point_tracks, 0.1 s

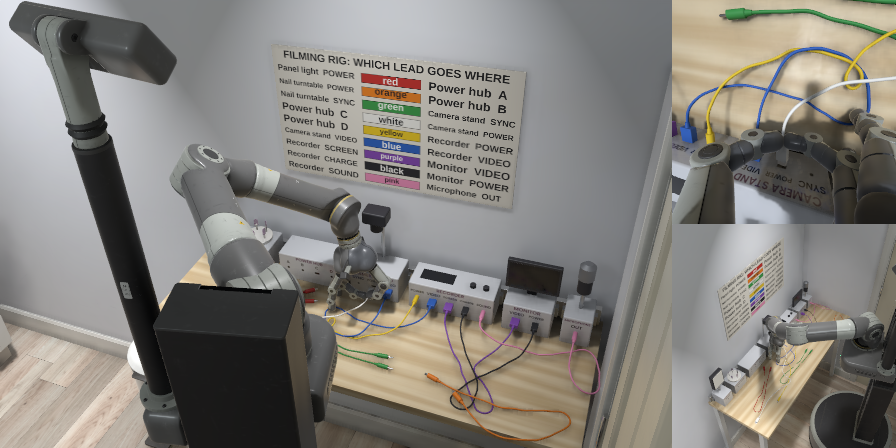R 83 194 1873, 26 83 49, -91 4 42, 0, tips 0 -12 158, 30 94 176, 0 8 160, -30 95 176. Base. Camera 1312, -6 -81 -59
0: (355.1, 259.7, 1.814)
1: (369.9, 296.5, 1.868)
2: (362.8, 296.5, 1.877)
3: (0.000, -0.012, 0.158)
4: (0.030, 0.094, 0.176)
5: (0.000, 0.008, 0.160)
6: (-0.030, 0.095, 0.176)
base: (0.000, 0.000, 0.000)

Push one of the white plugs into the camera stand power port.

0: (355.7, 259.2, 1.817)
1: (370.4, 295.9, 1.872)
2: (363.4, 295.9, 1.880)
3: (0.000, -0.004, 0.153)
4: (0.030, 0.095, 0.176)
5: (0.000, -0.006, 0.151)
